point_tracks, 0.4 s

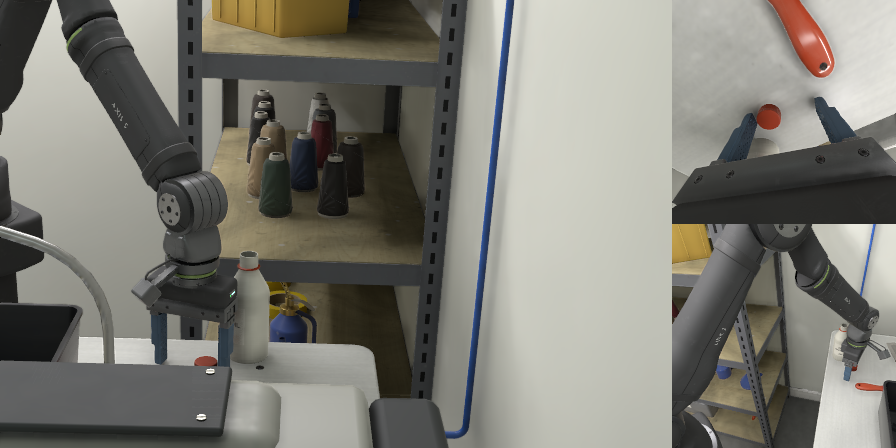R -194 183 1307, -5 94 34, -96 -14 25, 81. Camera 638, 5 -94 -34
0: (191.3, 276.5, 1.266)
1: (226.1, 365.0, 1.294)
2: (157.0, 351.9, 1.319)

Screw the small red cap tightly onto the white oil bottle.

0: (190.9, 276.0, 1.266)
1: (212.4, 361.8, 1.299)
2: (170.5, 354.2, 1.314)
